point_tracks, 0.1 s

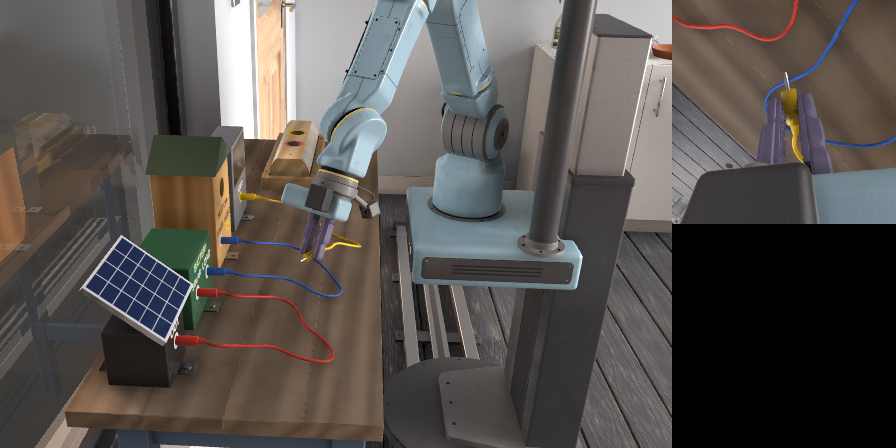R -31 40 1036, -29 96 2, -81 -26 53, 11. Base. Camera 553, 2 -90 -43
0: (338.0, 173.6, 1.033)
1: (322.8, 252.1, 1.028)
2: (306.6, 246.4, 1.044)
base: (0.000, 0.000, 0.000)

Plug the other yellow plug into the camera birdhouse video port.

0: (329.4, 168.9, 1.048)
1: (304.5, 243.1, 1.053)
2: (296.6, 238.5, 1.067)
